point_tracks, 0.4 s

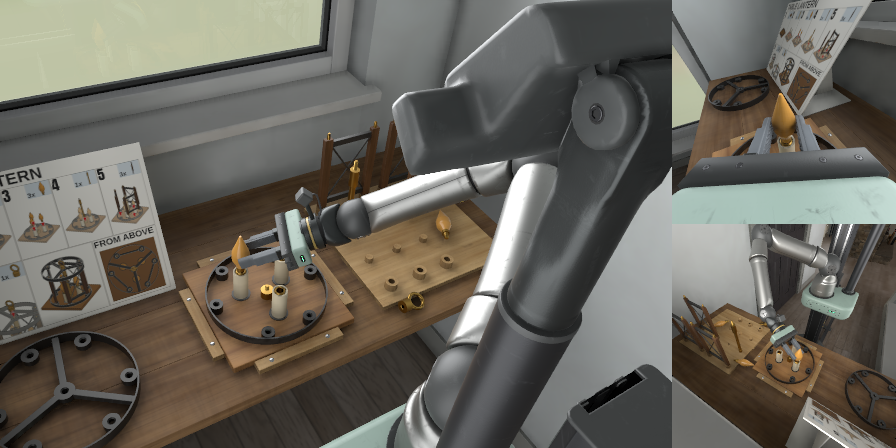R -173 57 1153, -95 30 3, -19 -67 71, 32. Camera 1719, 10 -74 -67
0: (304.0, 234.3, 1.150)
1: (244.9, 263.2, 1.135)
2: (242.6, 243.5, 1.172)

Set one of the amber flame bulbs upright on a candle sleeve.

0: (304.0, 234.3, 1.150)
1: (244.7, 261.7, 1.137)
2: (242.8, 245.0, 1.169)
